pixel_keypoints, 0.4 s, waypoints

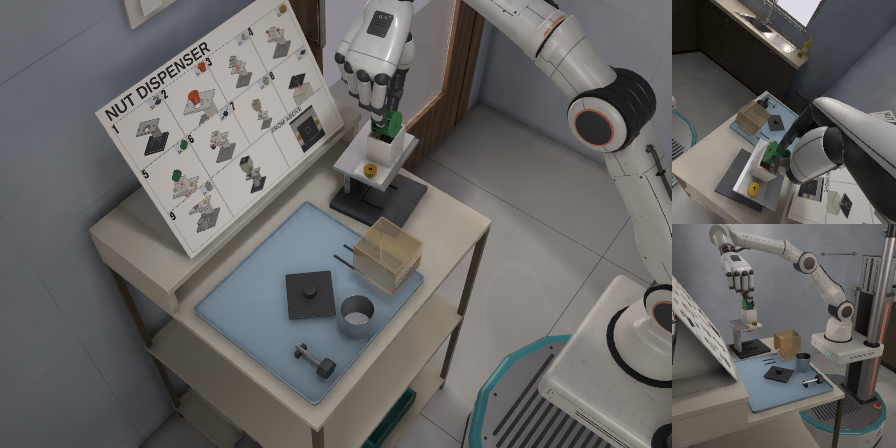R 87 -194 1250, 5 65 76, -51 67 -54, 5, tips 22 48 177, 22 84 178, 10 64 89, -15 61 80, -31 59 72. Camera 1138, 0 -59 -81

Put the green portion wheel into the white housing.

R553254502551331502546341505t502512497i501490497m500500500r500500499l501499501
